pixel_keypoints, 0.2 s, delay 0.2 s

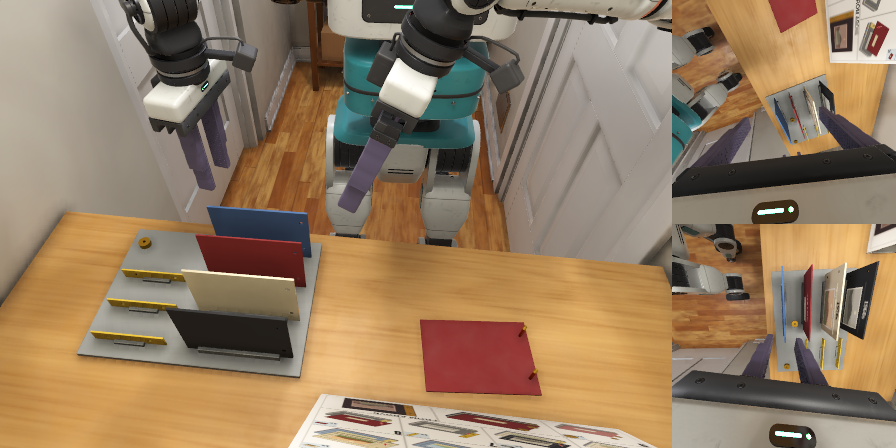R -187 -82 703, 1 65 76, -30 73 -62, 40. L 39 -75 602, -31 59 74, -31 67 -67, 128. Base. Camera 686, -2 -65 -76

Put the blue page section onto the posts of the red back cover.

R365344533388418528378458527 L568333464528507474510374454 B500500500
